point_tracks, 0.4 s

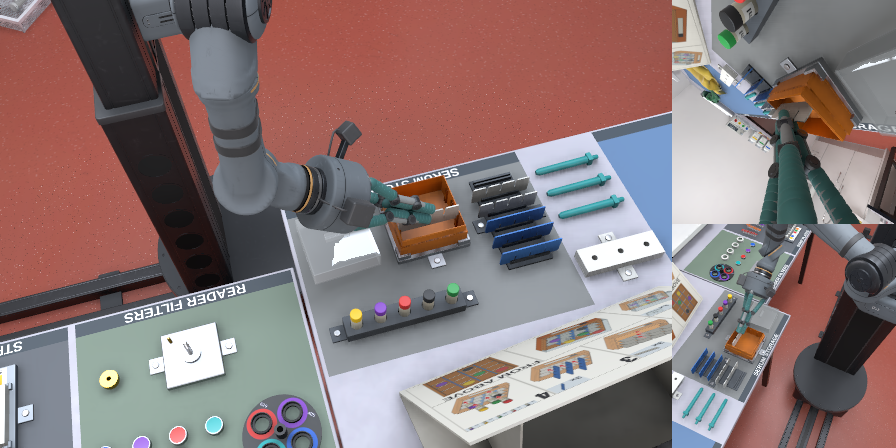R 130 -18 1013, 81 13 57, -53 58 62, 2. Camera 924, -6 -54 -84
0: (358.8, 199.1, 0.945)
1: (427.1, 206.6, 1.006)
2: (418.0, 215.5, 1.020)

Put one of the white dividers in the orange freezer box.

0: (359.0, 203.3, 0.954)
1: (426.3, 211.0, 1.016)
2: (418.2, 218.9, 1.028)
